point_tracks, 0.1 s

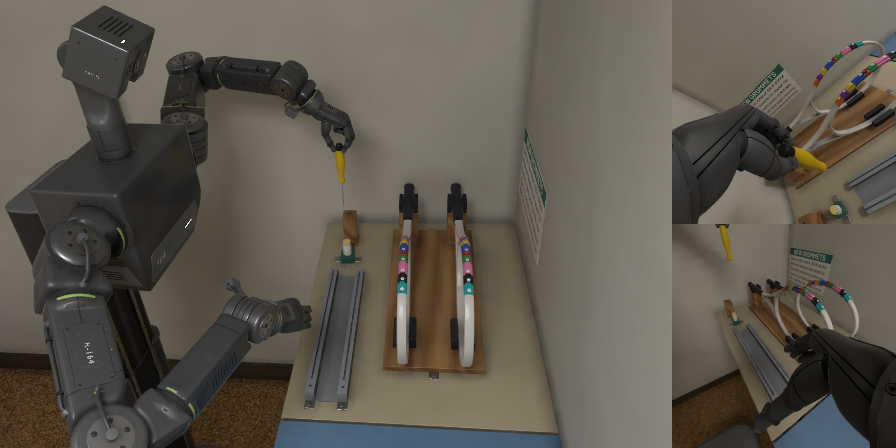R -114 189 1185, -27 40 87, 87 -29 40, 81, tips 13 -10 103, 18 89 104, 3 90 105, -11 90 102, -24 88 86. L 8 -187 1462, 11 81 57, -99 4 14, 10, tips 13 -27 104, 20 -51 105, 5 -49 105, -9 -36 47, -18 -35 43. Base. Camera 1097, -8 -83 -56
0: (290.0, 300.5, 1.081)
1: (254.0, 327.3, 1.165)
2: (300.2, 309.5, 1.206)
3: (0.013, -0.010, 0.103)
4: (0.018, 0.089, 0.104)
5: (0.003, 0.090, 0.105)
6: (-0.011, 0.090, 0.102)
7: (-0.024, 0.088, 0.086)
10: (332.4, 101.0, 1.394)
11: (332.0, 147.0, 1.464)
12: (344.3, 146.3, 1.460)
13: (0.013, -0.027, 0.104)
14: (0.020, -0.051, 0.105)
15: (0.005, -0.049, 0.105)
16: (-0.009, -0.036, 0.047)
17: (-0.018, -0.035, 0.043)
base: (0.000, 0.000, 0.000)

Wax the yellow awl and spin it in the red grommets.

0: (290.2, 300.7, 1.081)
1: (254.2, 327.3, 1.165)
2: (300.3, 309.6, 1.206)
10: (337.7, 94.4, 1.315)
11: (339.5, 143.0, 1.386)
12: (347.7, 143.3, 1.380)
13: (0.014, -0.038, 0.101)
14: (0.019, -0.045, 0.104)
15: (0.005, -0.043, 0.102)
17: (-0.018, -0.034, 0.043)
